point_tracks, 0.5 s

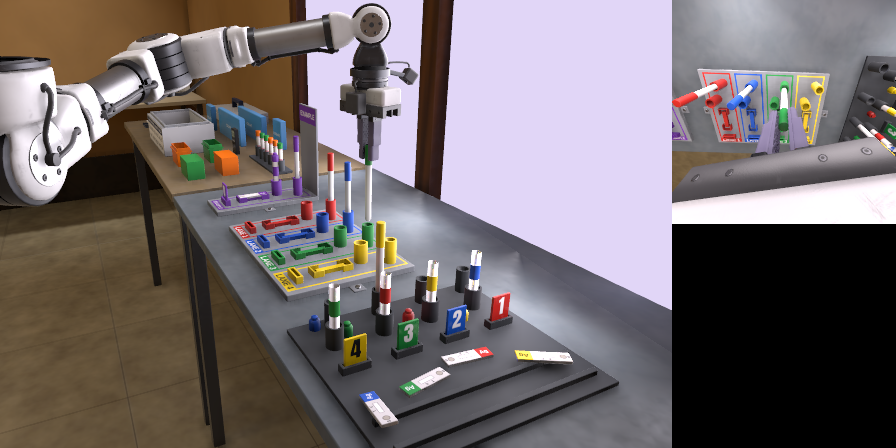R 61 -132 993, 1 93 37, 66 28 -70, 13. Base. Camera 1239, -1 -93 -36
0: (368.9, 85.5, 0.948)
1: (361.9, 150.2, 1.005)
2: (374.3, 153.4, 0.982)
base: (0.000, 0.000, 0.000)

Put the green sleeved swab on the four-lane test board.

0: (368.5, 106.9, 0.961)
1: (362.2, 169.8, 1.017)
2: (373.2, 173.1, 0.996)
